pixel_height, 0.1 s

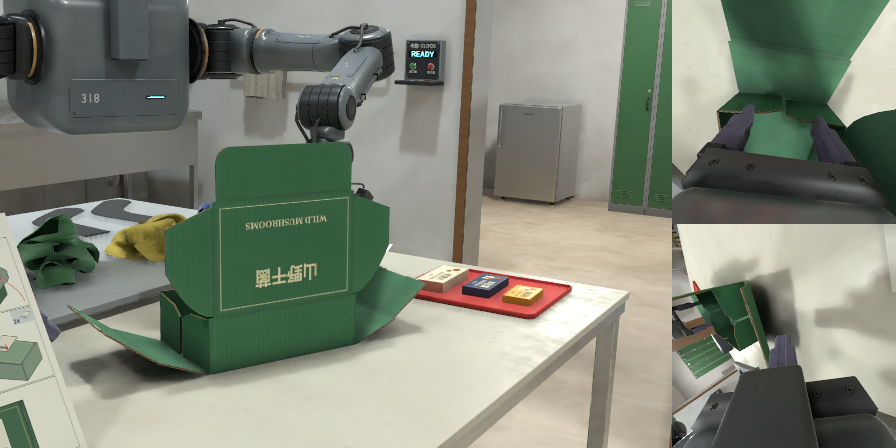R -387 385 1139, 58 70 41, -57 71 -41, 0. L -9 374 1407, 0 100 0, 54 0 -84, 80. Base. Camera 465, 1 19 98, 100 -3 0

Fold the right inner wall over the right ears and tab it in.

R050331075501500499500 L323281085500500500499
